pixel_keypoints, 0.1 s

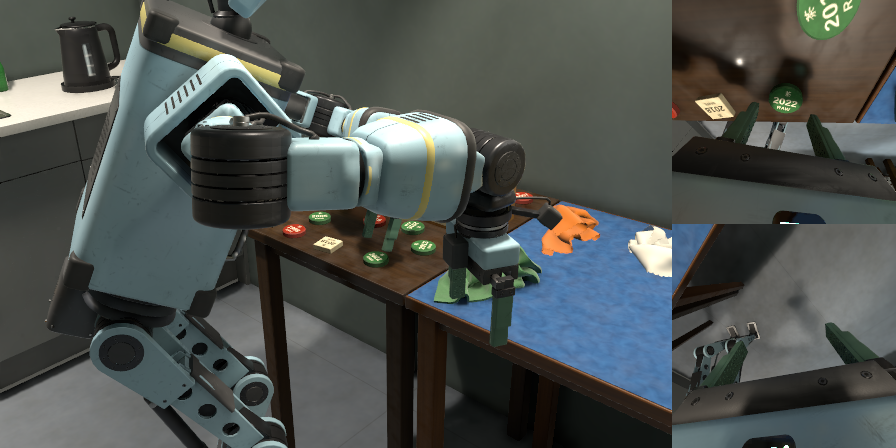R 185 115 893, 4 91 42, 27 39 -88, 110. L 88 30 1426, -23 93 27, 49 35 -80, 68. Base. Camera 1442, -4 -91 -42

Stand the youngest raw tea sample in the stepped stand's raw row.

R643505500 L554445501551538501529515501 B500500500
